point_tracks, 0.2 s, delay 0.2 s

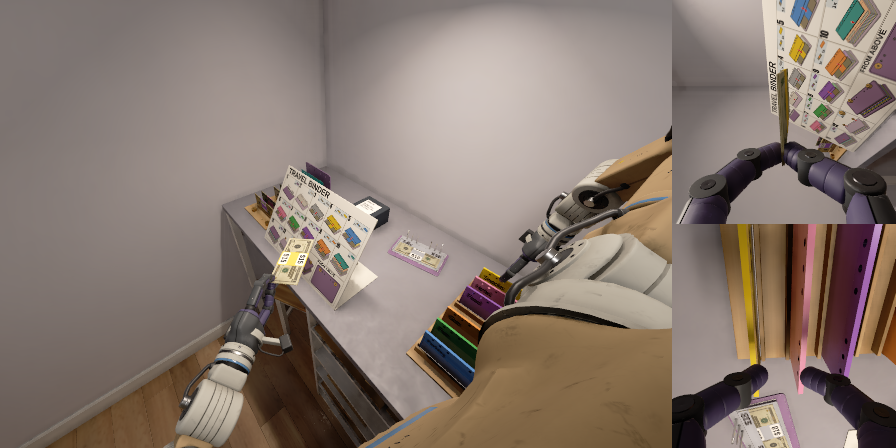R 452 133 664, -19 71 68, -77 32 -55, 24, tips 0 -20 146, 0 20 146. L -140 125 543, 16 -61 78, 4 79 61, 0, tips 0 6 145, 0 -6 146. Base. Head -40 39. Camera 670, 0 -77 -63
0: (540.2, 243.6, 0.583)
1: (509.8, 269.9, 0.676)
2: (503.1, 277.0, 0.652)
3: (0.000, -0.020, 0.146)
4: (0.000, 0.020, 0.146)
10: (245.6, 334.2, 0.450)
11: (270.9, 284.2, 0.549)
12: (269.0, 278.2, 0.537)
13: (0.000, 0.006, 0.145)
14: (0.000, -0.006, 0.146)
base: (0.000, 0.000, 0.000)
head: (-0.701, 0.681)

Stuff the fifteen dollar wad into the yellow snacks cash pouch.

0: (554.4, 248.1, 0.579)
1: (525.1, 272.1, 0.676)
2: (518.6, 280.9, 0.653)
3: (0.000, -0.021, 0.146)
4: (0.000, 0.021, 0.147)
10: (245.5, 334.2, 0.450)
11: (270.8, 284.2, 0.549)
12: (268.9, 278.1, 0.537)
13: (0.000, -0.023, 0.125)
14: (0.000, 0.036, 0.112)
head: (-0.699, 0.681)
